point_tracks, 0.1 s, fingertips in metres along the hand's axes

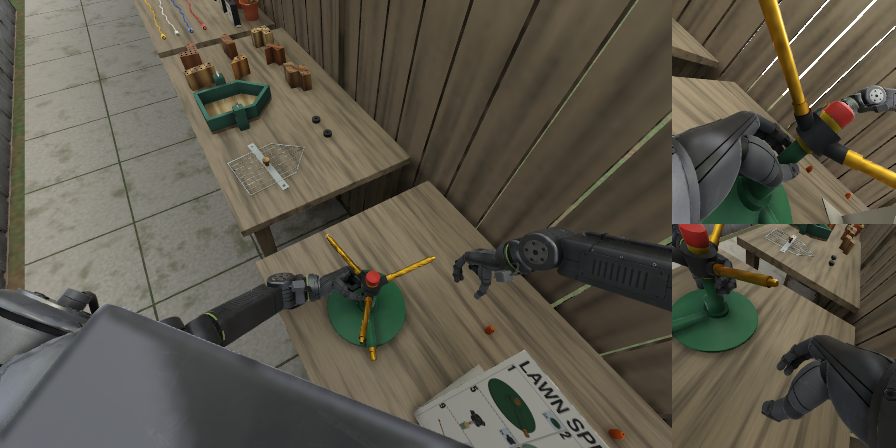R 294 135 680, -8 82 57, -43 -54 72, 42, tips 13 8 105, 20 62 105, 6 64 105, -8 34 55, -18 32 50. L 75 157 702, 86 44 -25, -51 72 -47, 16, tips 13 -25 104, 21 -53 105, 5 -54 105, -9 -36 47, -18 -35 43. Base. Camera 770, 0 -55 -83
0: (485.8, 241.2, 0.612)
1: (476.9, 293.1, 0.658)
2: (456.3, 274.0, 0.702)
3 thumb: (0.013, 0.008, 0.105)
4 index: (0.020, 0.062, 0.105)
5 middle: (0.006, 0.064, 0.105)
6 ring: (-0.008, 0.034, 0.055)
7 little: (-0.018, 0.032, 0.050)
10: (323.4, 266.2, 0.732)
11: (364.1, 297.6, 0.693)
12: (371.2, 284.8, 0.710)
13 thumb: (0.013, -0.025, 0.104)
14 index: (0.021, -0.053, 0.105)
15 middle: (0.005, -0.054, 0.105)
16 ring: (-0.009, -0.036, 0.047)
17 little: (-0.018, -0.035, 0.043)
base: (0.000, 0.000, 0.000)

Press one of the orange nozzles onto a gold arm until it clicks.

0: (500.4, 269.3, 0.621)
1: (492.1, 309.6, 0.688)
2: (470.5, 295.9, 0.715)
3 thumb: (0.013, 0.015, 0.105)
4 index: (0.020, 0.060, 0.105)
5 middle: (0.006, 0.061, 0.105)
10: (323.0, 266.2, 0.732)
11: (365.2, 294.7, 0.697)
12: (369.3, 287.4, 0.706)
13 thumb: (0.016, -0.043, 0.098)
14 index: (0.019, -0.042, 0.101)
15 middle: (0.005, -0.043, 0.100)
16 ring: (-0.009, -0.036, 0.046)
